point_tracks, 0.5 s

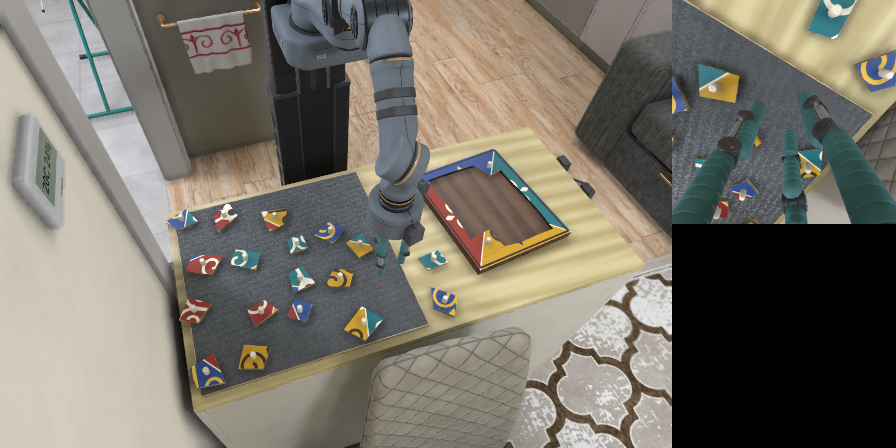R 110 73 990, 1 60 80, 100 -2 0, 44. Base. Camera 921, 0 -59 -81
0: (391.4, 224.0, 0.894)
1: (371.6, 257.5, 0.990)
2: (401.4, 257.0, 0.990)
base: (0.000, 0.000, 0.000)

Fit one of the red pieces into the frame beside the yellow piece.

0: (392.6, 223.7, 0.894)
1: (372.5, 257.2, 0.990)
2: (402.3, 256.8, 0.990)
base: (0.000, -0.011, 0.000)
